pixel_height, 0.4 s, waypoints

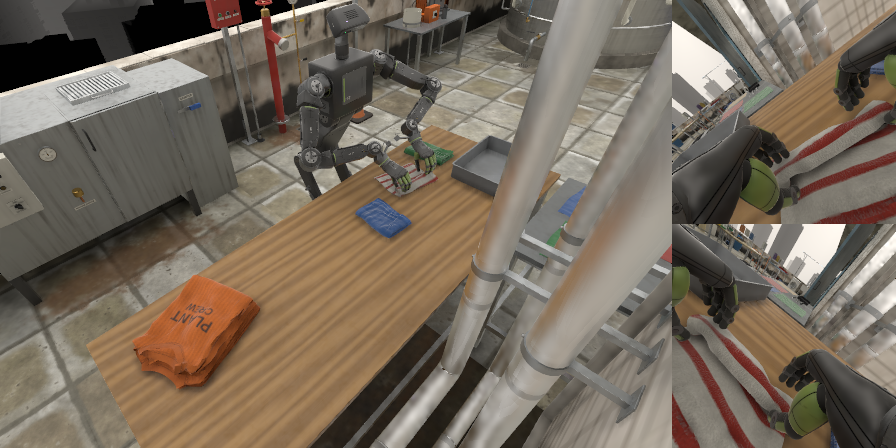R 271 1074 1392, 23 97 -8, 78 -24 -57, 41, tips 15 19 124, 21 75 126, 4 75 126, -13 76 122, -28 77 110. L 387 1069 1504, 8 96 -26, -57 25 78, 41, tips 15 -19 124, 21 -75 125, 4 -75 125, -13 -75 121, -27 -77 110. Base. Camera 1113, -3 68 73, 100 4 0

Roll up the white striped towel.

R403187034535501534508t500496500i500503500m500503500r501503500l501504499 L426172038530501530505t500502500i500498500m500499500r500498501l500498500 B500500500
